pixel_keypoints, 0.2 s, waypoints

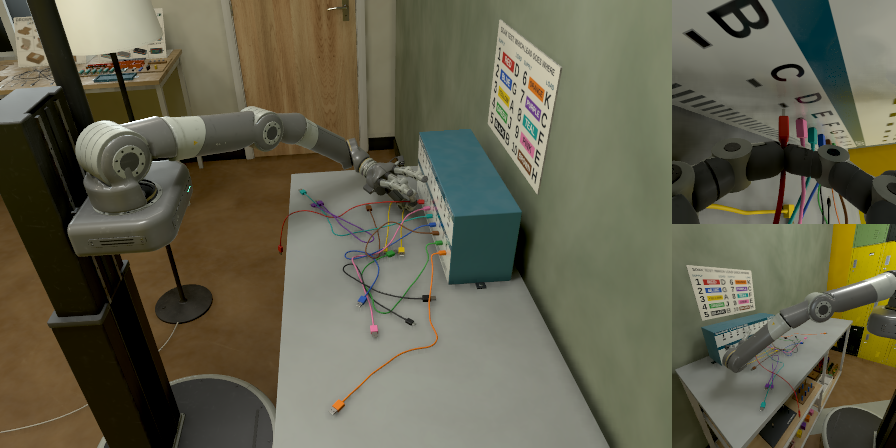R 232 -64 1562, 69 57 -44, -13 -50 -86, 0, tips 0 -11 159, 30 95 176, 0 7 161, -30 94 176. Base. Camera 893, -5 -83 -55

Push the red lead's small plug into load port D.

R544426495573463497573457497t500508495i500499500m500487492r500499501 B500500500
